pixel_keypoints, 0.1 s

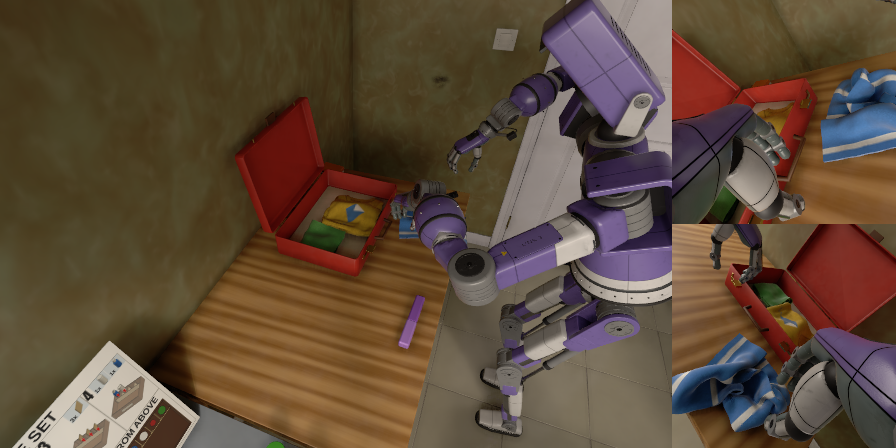R 438 -189 1379, 4 74 67, -100 7 -2, 37, tips 15 21 124, 21 72 125, 4 73 125, -12 73 121. L 224 -11 1257, 3 72 69, 36 64 -68, 44, tips 15 -17 124, 21 -76 126, 4 -77 125, -12 -76 122. Base. Camera 1009, -3 -74 -67

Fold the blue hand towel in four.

R632371500t500500500i500500500m500500499 L575450520574501522567484517t500499500i500502500m500502500r500501500
